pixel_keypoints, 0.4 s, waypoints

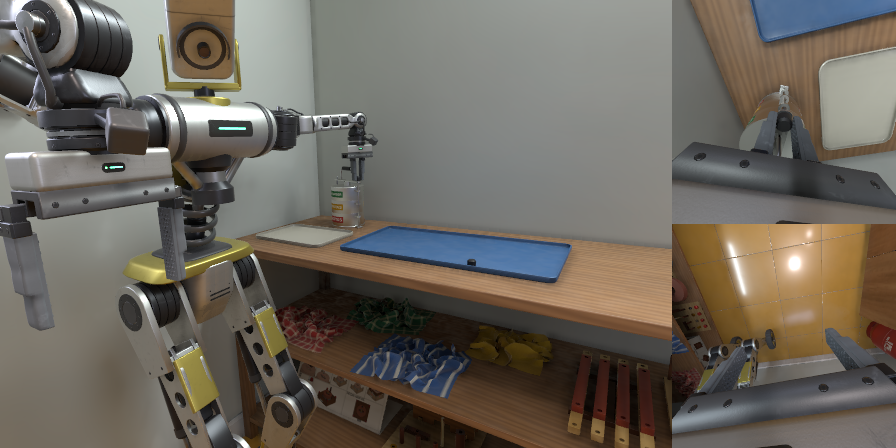R -197 56 354, 4 98 20, -52 19 -83, 110. L 83 -178 1499, 4 98 20, -87 13 -47, 21. Base. Camera 332, -4 -98 -20

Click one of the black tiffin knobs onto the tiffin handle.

R259390500 L520387502518435505523434499 B500500500
